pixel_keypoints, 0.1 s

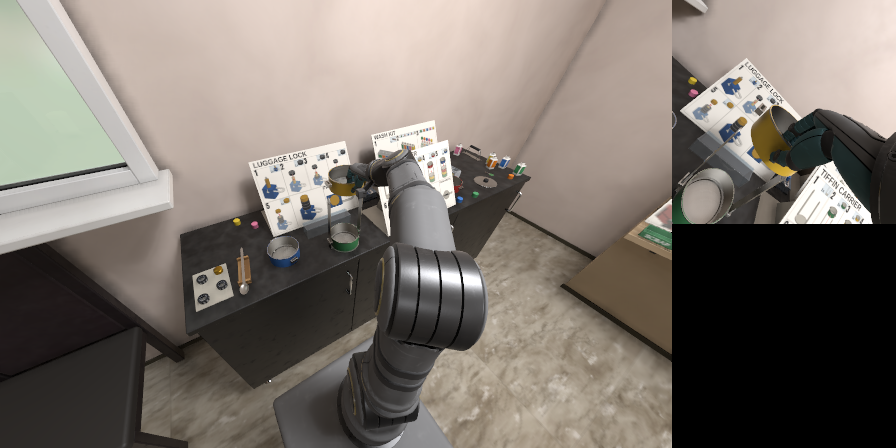R 49 -107 664, -16 48 86, -43 -82 38, 0, tips 13 34 105, 18 46 105, 5 44 103. Base. Head -30 42. Camera 654, 0 -74 -67

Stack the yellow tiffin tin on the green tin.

R526408515517454512514446512t500514495i499492497m500493496 B500500500
